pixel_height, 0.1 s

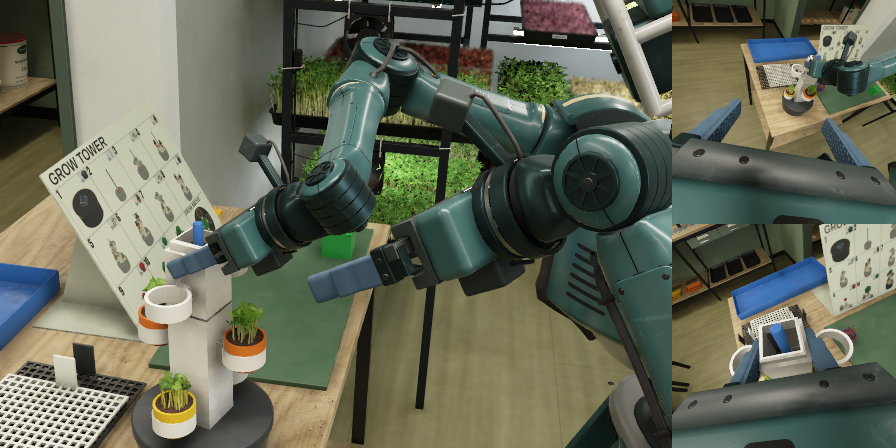R -142 447 881, -76 54 36, 43 0 90, 54. L 43 298 594, -64 56 52, 63 0 78, 110. Base. Camera 737, 2 41 91, 100 -4 0

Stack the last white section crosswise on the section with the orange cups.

R195259285500500500491 L375258439
